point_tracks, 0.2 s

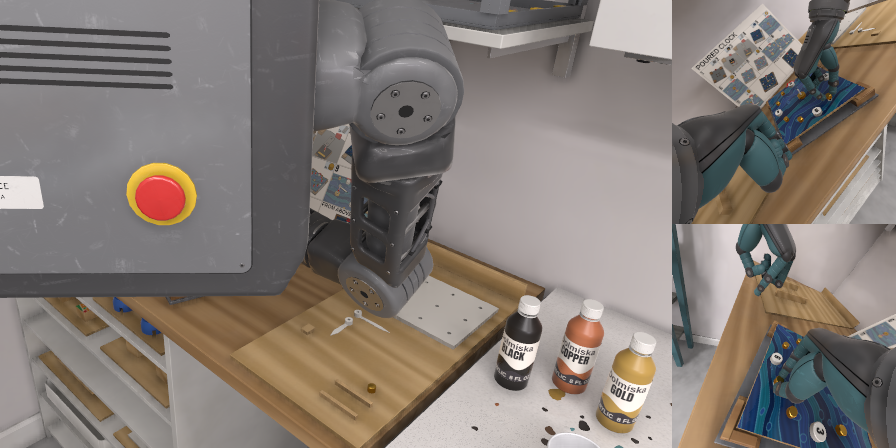R -294 58 1113, -17 90 40, -42 -44 80, 2, tips 16 35 124, 16 59 126, 6 45 63, -10 43 56. L -452 -20 1141, -6 88 46, -87 18 -46, 0, tips 21 -44 80, 18 -48 125, 7 -44 74, -10 -40 66. Base. Camera 1522, 6 -89 -45
0: (185.7, 195.8, 1.064)
1: (183.0, 255.9, 1.104)
2: (180.6, 250.5, 1.121)
3: (0.016, 0.035, 0.124)
4: (0.016, 0.059, 0.126)
5: (0.006, 0.045, 0.063)
6: (-0.010, 0.043, 0.056)
10: (98.0, 155.5, 1.085)
11: (100.2, 213.6, 1.136)
12: (110.9, 211.9, 1.145)
13: (0.021, -0.044, 0.080)
14: (0.018, -0.048, 0.125)
15: (0.007, -0.044, 0.074)
16: (-0.010, -0.040, 0.066)
base: (0.000, 0.000, 0.000)

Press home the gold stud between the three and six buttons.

0: (185.7, 197.2, 1.066)
1: (183.0, 257.1, 1.106)
2: (180.8, 252.1, 1.122)
3: (0.017, 0.043, 0.121)
4: (0.017, 0.049, 0.123)
5: (0.006, 0.044, 0.063)
6: (-0.010, 0.043, 0.055)
10: (98.1, 155.5, 1.085)
11: (100.3, 213.6, 1.136)
12: (111.0, 211.9, 1.145)
14: (0.017, -0.048, 0.124)
16: (-0.010, -0.040, 0.067)
